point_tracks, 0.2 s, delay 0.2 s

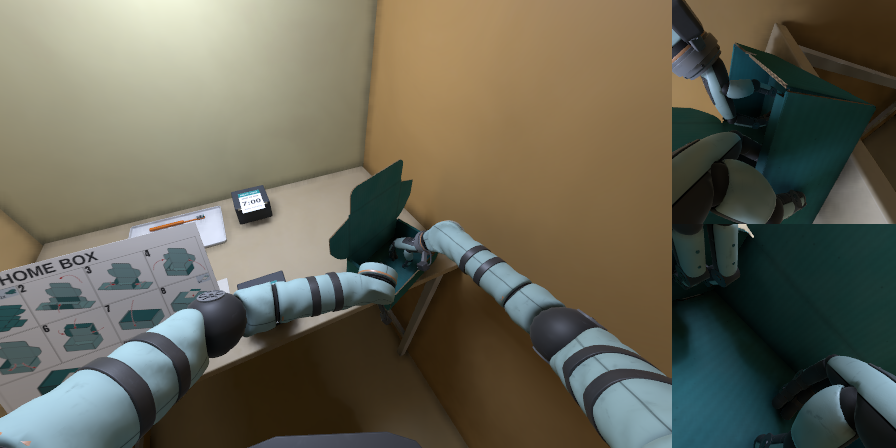R 194 115 790, 0 73 69, -66 -51 54, 26, tips 13 20 105, 18 58 106, 4 57 105. L 77 155 701, -41 42 81, -65 48 -59, 4, tips 16 -35 103, 19 -51 104, 4 -52 103. Base. Head -2 40. Camera 1441, 0 -73 -69
0: (405.6, 232.9, 0.708)
1: (404.2, 264.7, 0.778)
2: (392.4, 255.9, 0.802)
3: (0.013, 0.020, 0.105)
4: (0.018, 0.058, 0.106)
5: (0.004, 0.057, 0.105)
10: (388.8, 267.1, 0.605)
11: (360.5, 282.4, 0.694)
12: (365.7, 277.0, 0.708)
13: (0.016, -0.035, 0.103)
14: (0.019, -0.051, 0.104)
15: (0.004, -0.052, 0.103)
base: (0.000, 0.000, 0.000)
head: (-0.034, 0.695)

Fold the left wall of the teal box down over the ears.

0: (405.7, 236.8, 0.715)
1: (402.2, 266.4, 0.789)
2: (394.3, 260.5, 0.806)
3: (0.009, 0.024, 0.104)
4: (0.018, 0.056, 0.105)
10: (387.2, 272.1, 0.612)
11: (361.5, 284.7, 0.707)
12: (365.8, 279.9, 0.718)
13: (0.018, -0.051, 0.096)
14: (0.017, -0.042, 0.102)
15: (0.003, -0.050, 0.103)
